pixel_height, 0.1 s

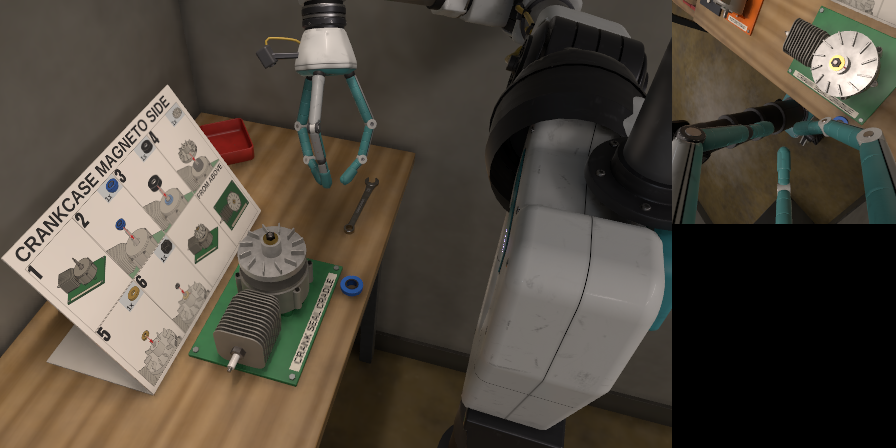R -5 546 631, 5 84 -54, 29 51 81, 25, tips 0 -19 198, 16 9 198, -16 9 198. Base. Camera 815, 0 71 70, 100 0 0

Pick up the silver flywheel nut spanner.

R336165266510527484510t500495502i504502501m496502501 B500500500
